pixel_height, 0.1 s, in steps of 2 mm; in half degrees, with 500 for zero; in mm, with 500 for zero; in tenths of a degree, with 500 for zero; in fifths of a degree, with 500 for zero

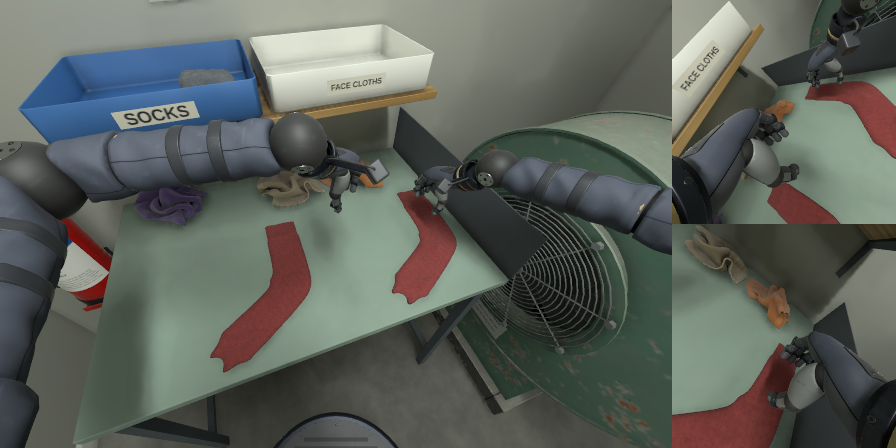R 243 509 528, -4 100 7, -40 -9 91, 55, tips 15 12 124, 21 83 125, 4 82 125, -12 83 122, -28 85 109. L 17 379 408, 3 100 8, -43 8 -90, 46, tips 15 -17 124, 21 -77 125, 4 -77 125, -12 -78 122, -27 -80 109. Base. Head 0 49. Camera 1401, 0 75 66, 100 0 0

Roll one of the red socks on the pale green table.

R425196446496507498501t500500500i500500500m500500500r500500500 L357210493497512502500t500500500i500500500m500500500r500500500l500500500 B500500500 E501499
